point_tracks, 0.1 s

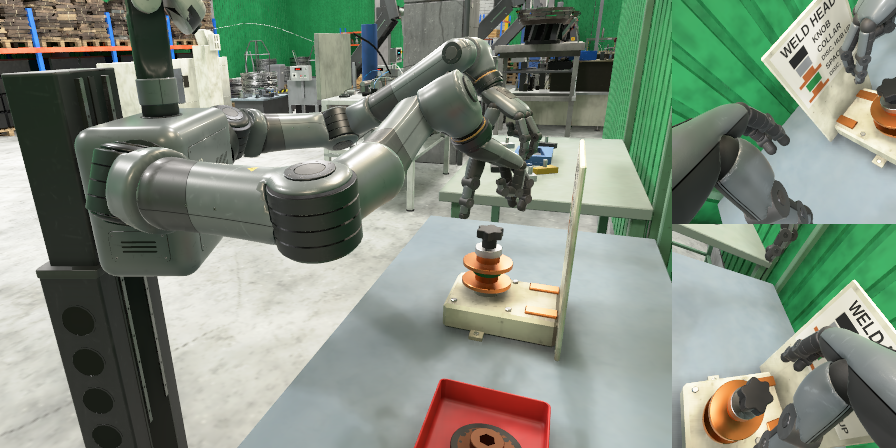R 275 -32 858, 5 94 35, 93 -17 32, 95, tips 16 -9 123, 29 103 125, 6 103 125, -13 40 66. L 361 -156 1037, 2 94 34, -71 -22 67, 71, tips 17 -3 124, 27 -90 125, 6 -90 124, -13 -40 67. Base. Camera 501, -4 -94 -34
0: (494.9, 137.3, 0.816)
1: (462.8, 210.3, 0.840)
2: (517.1, 200.1, 0.876)
3: (0.016, -0.009, 0.123)
4: (0.029, 0.103, 0.125)
5: (0.006, 0.103, 0.125)
6: (-0.013, 0.040, 0.066)
10: (509.4, 92.0, 0.996)
11: (484.5, 147.5, 1.067)
12: (524.6, 152.6, 1.007)
13: (0.017, -0.003, 0.124)
14: (0.027, -0.090, 0.125)
15: (0.006, -0.090, 0.124)
16: (-0.013, -0.040, 0.067)
base: (0.000, 0.000, 0.000)

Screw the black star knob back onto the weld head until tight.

0: (493.0, 128.2, 0.773)
1: (461.3, 206.5, 0.789)
2: (513.7, 194.4, 0.838)
3: (0.017, -0.013, 0.122)
4: (0.029, 0.106, 0.123)
5: (0.006, 0.107, 0.125)
6: (-0.013, 0.041, 0.066)
10: (509.4, 91.9, 0.995)
11: (484.4, 147.4, 1.066)
12: (524.7, 152.6, 1.006)
15: (0.006, -0.091, 0.124)
base: (0.000, 0.000, -0.001)
